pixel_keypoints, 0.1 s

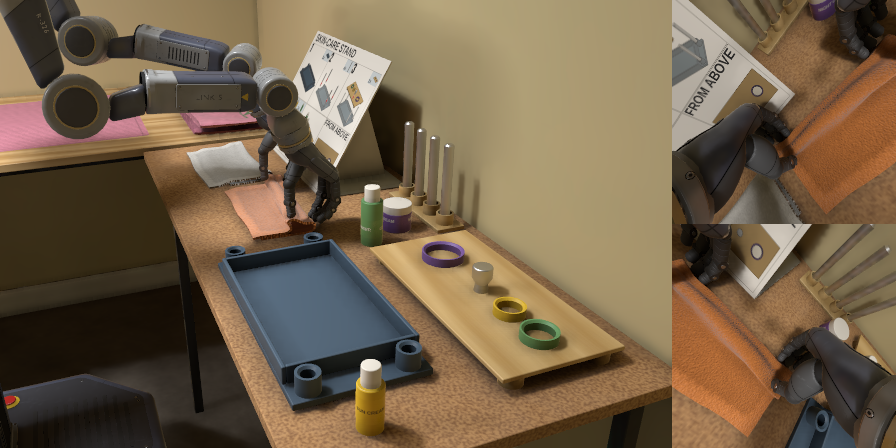R -58 -22 1230, -22 93 28, 83 3 55, 30, tips 15 23 124, 21 69 126, 4 68 125, -13 67 122, -28 70 110. L -121 -97 1397, -25 89 38, -96 -19 -21, 31, tips 15 -23 125, 21 -70 126, 4 -68 126, -13 -70 122, -28 -71 110. Base. Camera 521, -1 -91 -41

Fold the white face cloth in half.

R481367493453462492480464494t500498500i500504499m500504500r500505499l500504499 L453329493426407493454417494t500500500i500499500m500497500r501499500l501498499 B500500500
